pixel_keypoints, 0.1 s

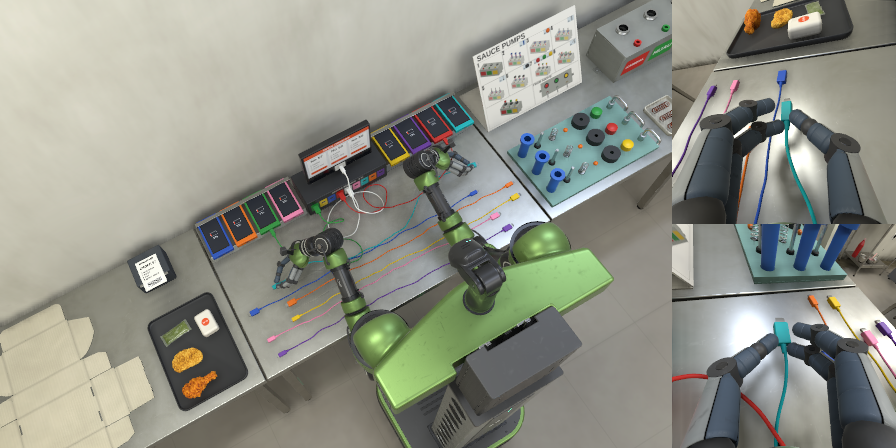R 456 -205 2040, 90 17 40, 16 72 -67, 11, tips 0 -15 146, 12 18 146, -12 10 144. L -184 189 1922, -57 78 26, -47 -57 68, 9, tips 0 15 147, 12 -18 147, -12 -6 142. Base. Camera 2608, -10 -43 -90

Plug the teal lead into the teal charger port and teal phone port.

R592408479619410481622414485t500514495i500500500m500472481 L473534484449568486450574489t500487495i500500500m500524482 B500500500
